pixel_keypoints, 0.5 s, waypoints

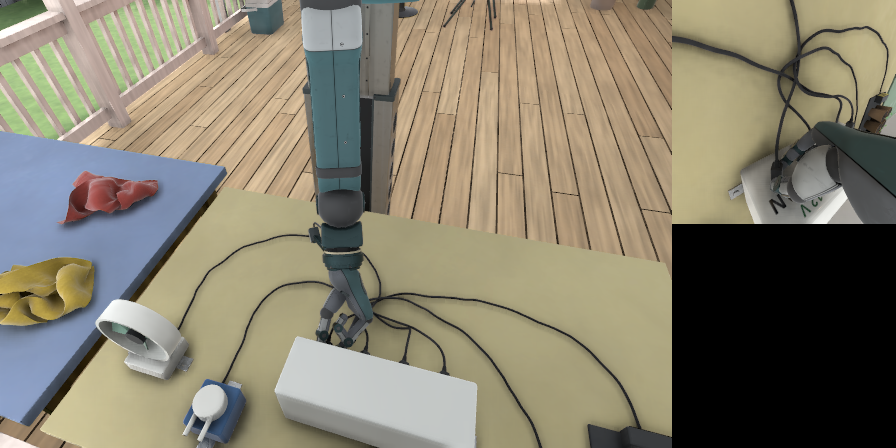R -18 201 628, -55 83 -7, 81 55 22, 0, tips 13 40 124, 17 66 126, 6 45 63. Camera 646, -5 -70 -72

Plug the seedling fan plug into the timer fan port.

R534568501487653495505669502t501487500i498504499m500499507
